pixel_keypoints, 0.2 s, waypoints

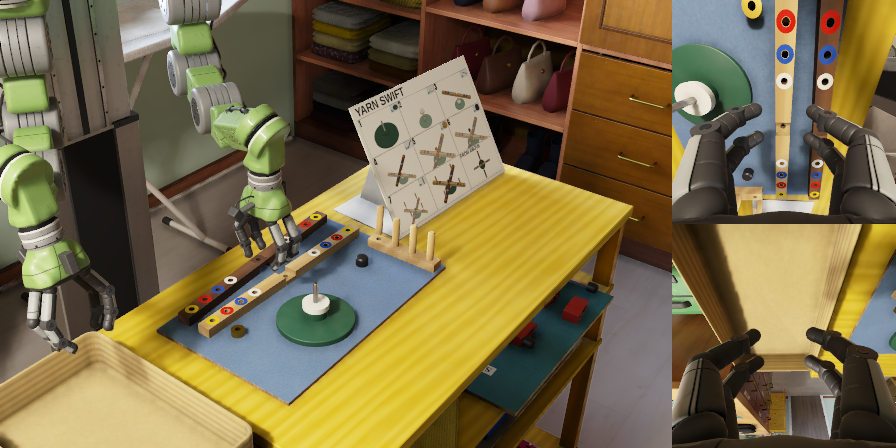R -382 163 1290, 27 91 32, 61 -41 68, 50, tips 18 -33 146, 18 33 147, -18 33 147, -18 -33 147. L -127 55 1606, -1 85 53, -78 -33 53, 49, tips 19 32 146, 18 -33 147, -18 -32 147, -18 32 146. Base. Camera 987, 1 -85 -53

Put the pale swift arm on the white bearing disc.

R218553500229676501265643499t500500500i500500500m500500500r500500500 L429476508420549506444566509t500496501i500505500m500505500r500495500 B500500500
